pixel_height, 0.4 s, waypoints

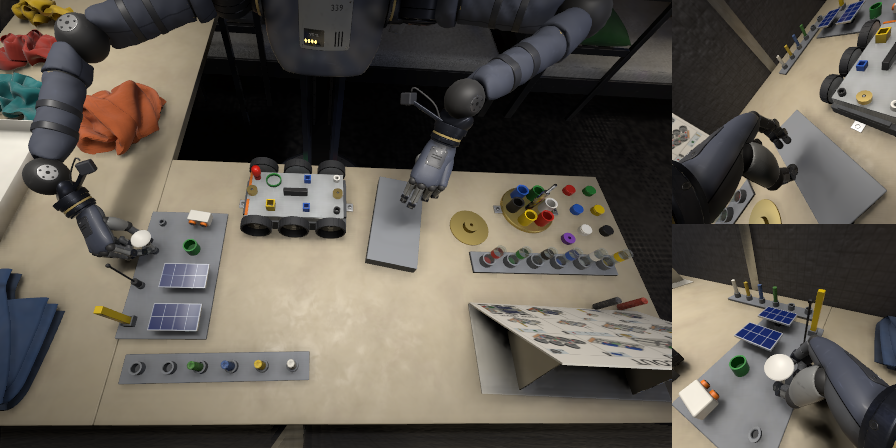R -392 698 292, 59 80 10, 17 0 -98, 2, tips 15 34 124, 16 58 125, 6 43 70, -10 40 62, -21 40 56. L 215 611 405, -1 100 0, 42 0 91, 32, tips 15 -23 124, 24 -70 125, 6 -70 125, -10 -40 66, -21 -39 60. Base. Camera 744, 6 89 46, 100 -6 0

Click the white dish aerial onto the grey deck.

R143242059500500500499t501514496i502486495m500500495r500501496l500501497 L411191134500500500499t500500500i500500500m500500500r500500500l500500500
